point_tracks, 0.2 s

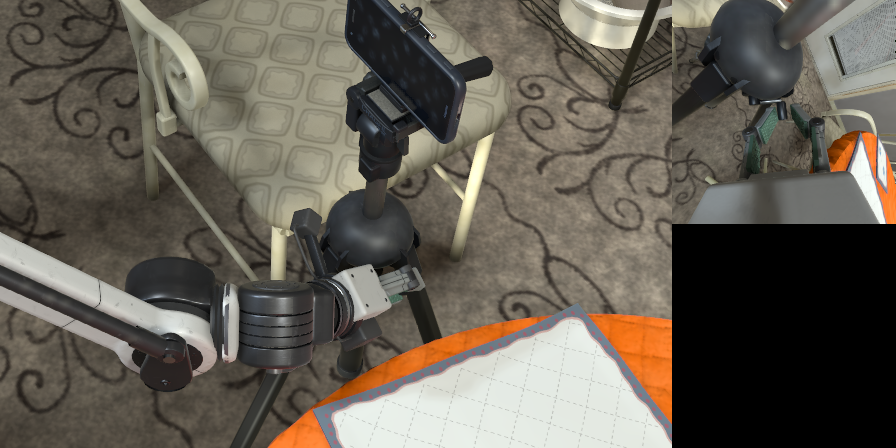R 76 72 1284, 54 -10 84, 72 -46 -52, 22. Base. Camera 1845, 6 -59 -81
0: (345.5, 301.8, 1.183)
1: (387.7, 293.6, 1.295)
2: (415.2, 277.6, 1.273)
base: (0.000, 0.000, 0.000)

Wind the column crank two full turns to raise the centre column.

0: (348.7, 298.2, 1.178)
1: (383.5, 291.8, 1.292)
2: (412.9, 276.9, 1.273)
